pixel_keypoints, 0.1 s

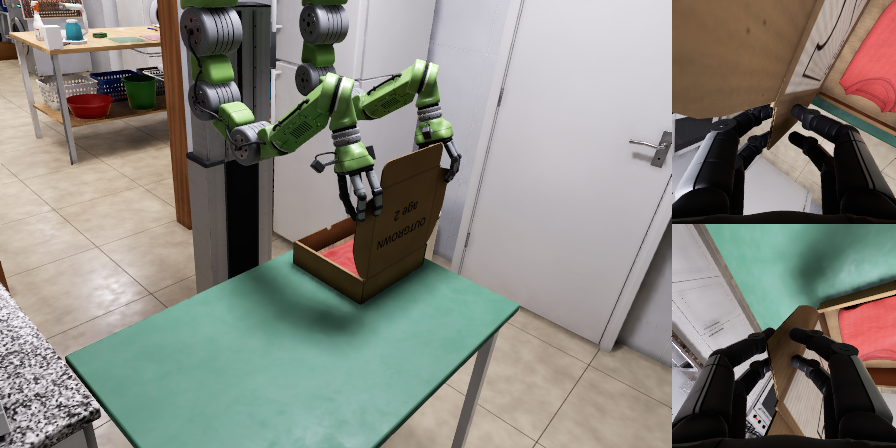R 62 -25 1071, 25 95 19, -40 -8 91, 13, tips 19 -15 147, 18 14 146, -18 16 147, -18 -14 147. L 273 -120 1279, 24 95 19, -89 14 43, 13, tips 18 15 147, 18 -14 146, -18 -16 147, -18 14 146. Base. Camera 747, 7 -87 -48

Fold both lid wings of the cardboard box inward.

R513399503528481505524479501t500501500i500500500m500498500r500500500 L593359502598429499608426504t500499499i500500500m500502500r500500500
